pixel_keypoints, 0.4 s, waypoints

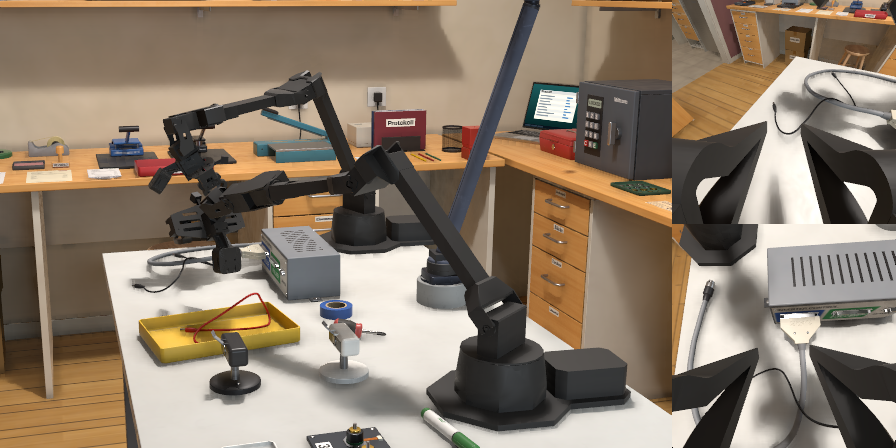R -238 -39 2061, 48 82 33, 27 22 -94, 46. L -293 30 1860, -55 38 74, 77 -10 63, 31. Camera 600, 0 -97 -24

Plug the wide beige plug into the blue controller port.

done
